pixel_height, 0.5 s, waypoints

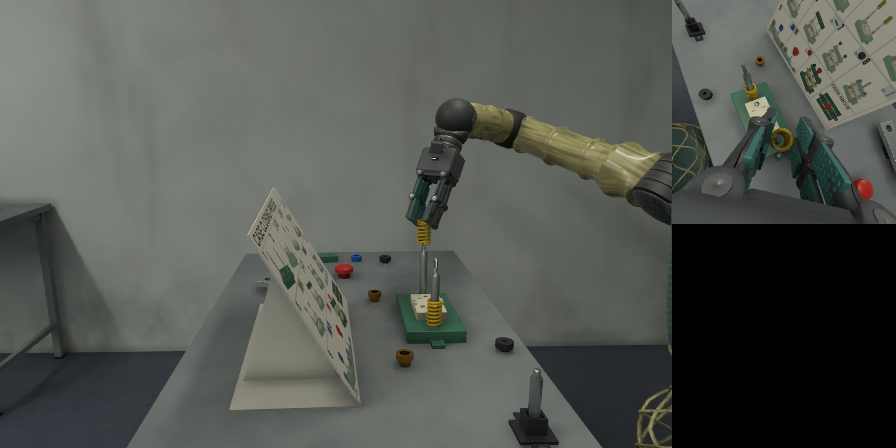R 177 235 1082, -35 84 -41, -76 1 65, 27. Camera 439, 0 22 97, 100 2 0

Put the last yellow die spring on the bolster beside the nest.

R422244143501500500484
